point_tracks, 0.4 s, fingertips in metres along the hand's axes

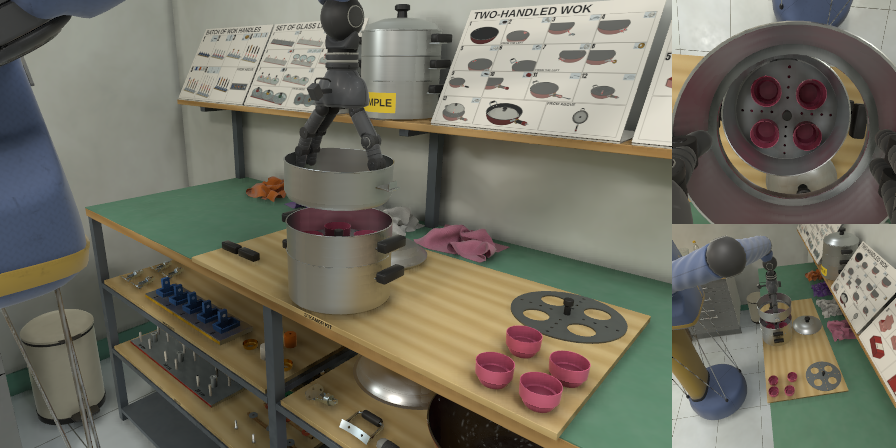R 11 -110 975, 0 95 31, -73 -21 65, 152, tips 0 -84 177, 15 98 173, -15 98 173. Camera 473, 0 -95 -31
0: (340.9, 100.6, 0.938)
1: (375.8, 171.7, 0.918)
2: (309.3, 159.3, 1.031)
3 thumb: (0.000, -0.084, 0.177)
4 index: (0.015, 0.098, 0.173)
5 middle: (-0.015, 0.098, 0.173)

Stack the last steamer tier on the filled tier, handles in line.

0: (341.4, 100.2, 0.936)
1: (376.4, 171.4, 0.917)
2: (309.5, 159.0, 1.029)
3 thumb: (0.000, -0.109, 0.165)
4 index: (0.015, 0.115, 0.163)
5 middle: (-0.015, 0.115, 0.164)
